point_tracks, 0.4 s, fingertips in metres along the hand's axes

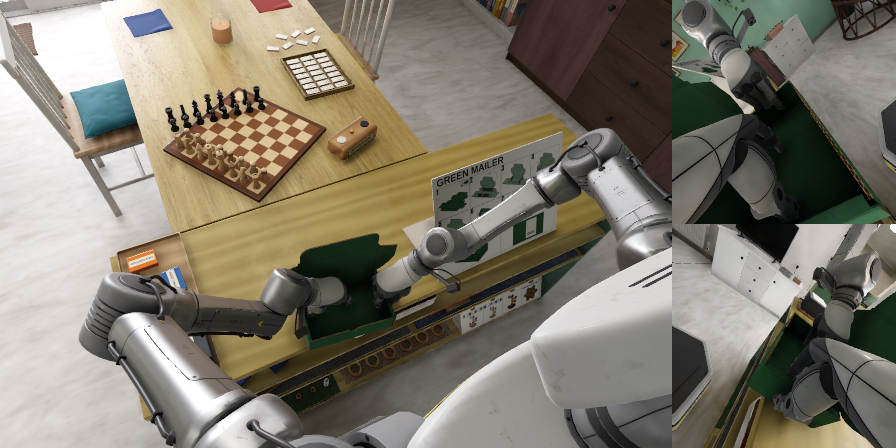R 126 199 1090, -8 58 81, -95 21 -24, 0, tips 17 42 132, 18 63 133, 7 49 66, -11 46 61. L -18 212 1087, -9 48 87, -91 31 -26, 46, tips 12 -9 134, 17 -95 136, 7 -47 80, -11 -43 72. Base. Camera 1779, 6 -57 -82
0: (394.1, 279.7, 0.992)
1: (388.8, 301.1, 1.092)
2: (381.5, 303.1, 1.088)
3 thumb: (0.017, 0.042, 0.132)
4 index: (0.018, 0.063, 0.133)
5 middle: (0.007, 0.049, 0.066)
6 ring: (-0.011, 0.046, 0.061)
10: (331.6, 291.3, 0.983)
11: (315.8, 312.4, 1.079)
12: (339.8, 302.9, 1.096)
13 thumb: (0.012, -0.009, 0.134)
14 index: (0.017, -0.095, 0.136)
15 middle: (0.007, -0.047, 0.080)
16 ring: (-0.011, -0.043, 0.072)
base: (0.000, 0.000, 0.000)

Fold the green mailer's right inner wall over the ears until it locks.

0: (391.3, 284.9, 1.016)
1: (387.2, 305.2, 1.116)
2: (380.0, 307.2, 1.111)
3 thumb: (0.017, 0.053, 0.129)
4 index: (0.019, 0.054, 0.131)
5 middle: (0.007, 0.049, 0.068)
10: (329.5, 296.1, 0.991)
11: (314.3, 317.2, 1.088)
12: (339.7, 306.8, 1.105)
13 thumb: (0.011, -0.005, 0.133)
14 index: (0.016, -0.097, 0.135)
15 middle: (0.007, -0.047, 0.079)
